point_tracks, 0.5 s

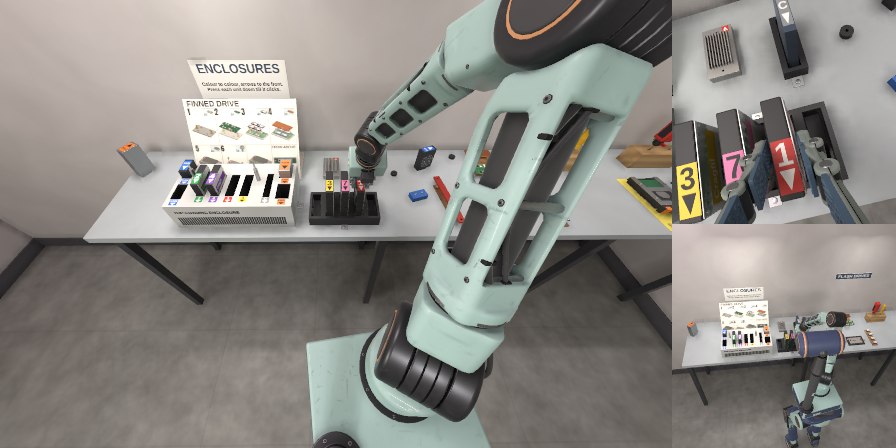R 80 -133 775, 0 19 98, 100 -1 0, 31. Base. Head -9 53. Camera 689, 0 -61 -79
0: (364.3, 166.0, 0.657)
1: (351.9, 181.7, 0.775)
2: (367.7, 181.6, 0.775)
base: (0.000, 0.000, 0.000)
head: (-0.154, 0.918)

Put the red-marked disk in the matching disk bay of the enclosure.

0: (364.0, 166.0, 0.657)
1: (356.5, 181.7, 0.775)
2: (362.7, 181.7, 0.775)
